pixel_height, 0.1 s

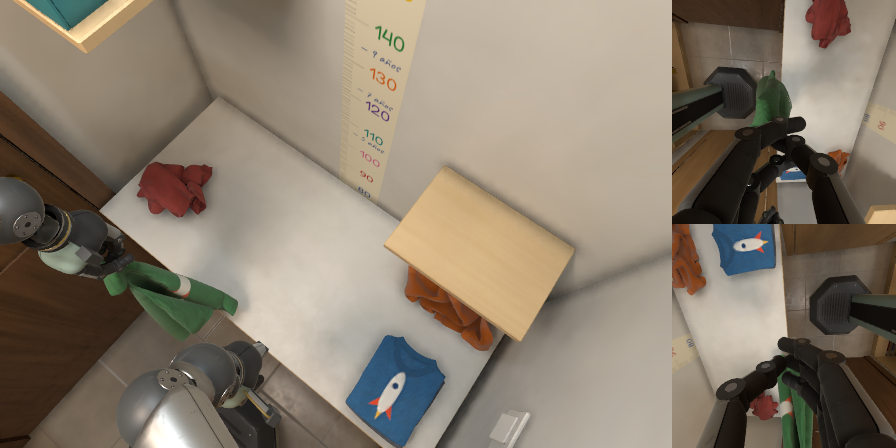R -139 759 27, 5 100 7, -61 9 -79, 0, tips 0 -6 144, 23 2 146, 0 8 148, -23 3 146. L -362 687 203, 5 100 7, 62 -8 78, 0, tips 0 -6 141, 23 13 139, 0 -19 152, -23 13 139. Base. Camera 1176, 1 94 35, 100 -1 0

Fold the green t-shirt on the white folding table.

R248369417500500500500t500502499i500500500m500495498r500500500 L113255489500500500500t500482486i500500500m500535485r500499500 B500500500
